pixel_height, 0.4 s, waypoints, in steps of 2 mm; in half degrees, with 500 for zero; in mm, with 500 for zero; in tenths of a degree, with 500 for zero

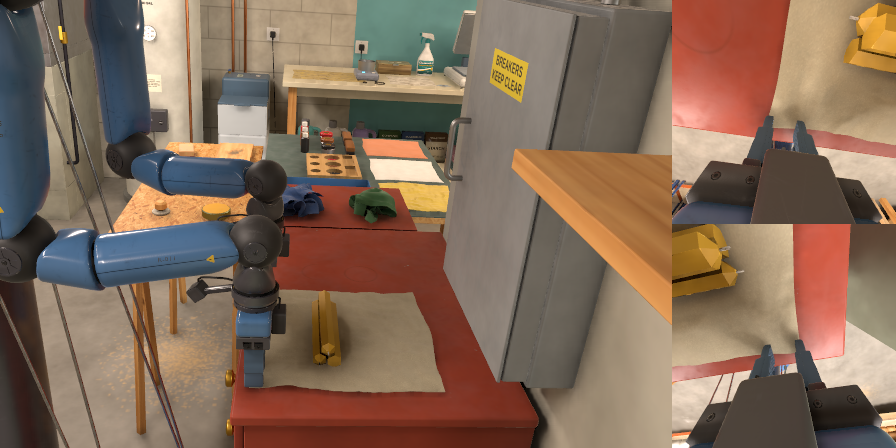R -89 594 775, 0 100 0, 5 0 -100, 31. L -103 594 1029, 0 100 1, 5 1 -100, 31. Base. Camera 1530, 2 40 92, 100 -6 0

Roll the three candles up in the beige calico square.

R254371467499501500501 L263289467499501500500 B500500500
